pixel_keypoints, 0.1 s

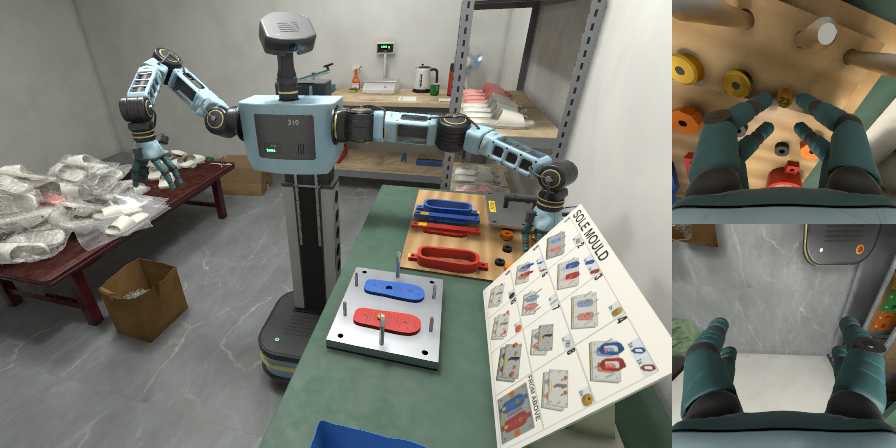R -553 -128 1117, 3 88 48, 97 9 -22, 112, tips 19 -66 131, 19 66 131, -19 66 131, -19 -66 131. L 546 75 983, 3 88 48, -2 48 -88, 23, tips 19 20 131, 19 -20 131, -19 -20 131, -19 20 131. Base. Camera 603, -3 -88 -48

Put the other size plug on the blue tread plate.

R311380500304435500341439500 L709481500701545504695534496t500497500i500503500m500503500r500497500 B500500500
